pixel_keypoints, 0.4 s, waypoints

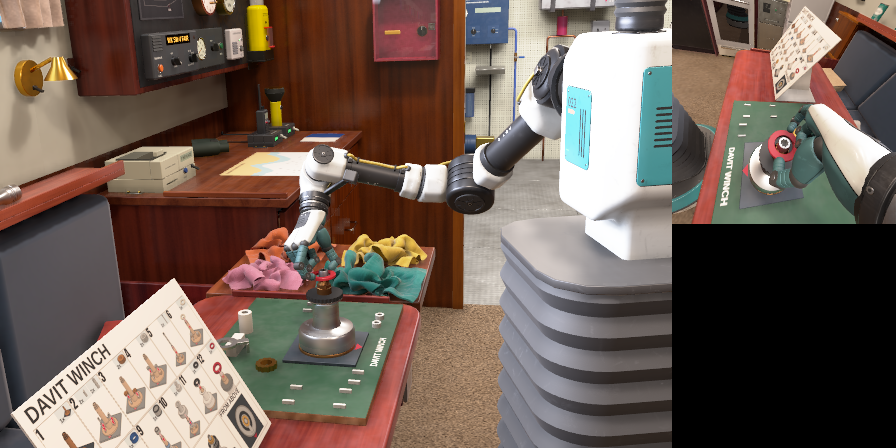R -24 106 1421, 35 94 2, -61 25 -75, 28, tips 17 18 107, 16 78 108, 6 45 63, -10 43 57, -22 41 51. Base. Camera 677, -4 -96 -28

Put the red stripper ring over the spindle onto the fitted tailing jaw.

R467496501492577497482585506t499510497i502488496m500500500r500500500l500500501 B500500500
